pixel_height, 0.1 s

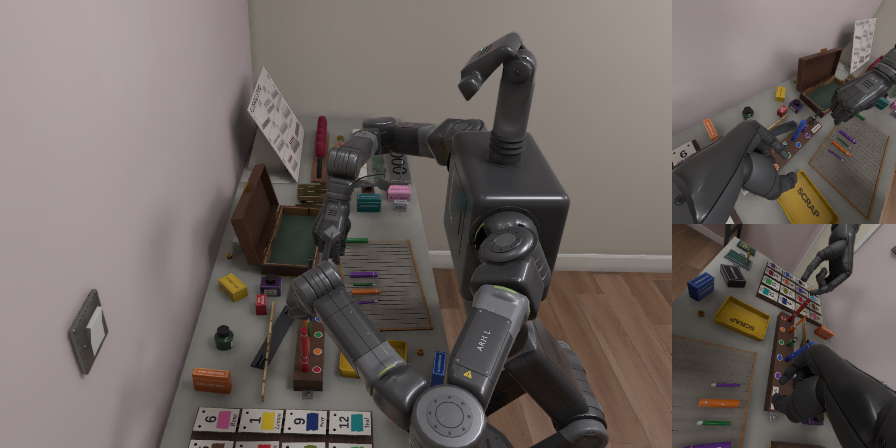R 21 833 1108, 7 99 11, -34 12 -93, 6, tips 15 32 124, 15 62 125, 6 43 74, -10 40 66, -21 39 59. L -6 775 883, 49 73 48, 84 -26 -47, 11, tips 15 -28 125, 16 -65 126, 7 -44 74, -10 -40 66, -21 -39 60. Base. Camera 980, 1 56 83, 100 -2 0

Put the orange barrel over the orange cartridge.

R352262114492470508501t500500500i500500500m500500500r500500500l500500500 L349293190504507486500t500500500i500500500m500500500r500500500l501500500
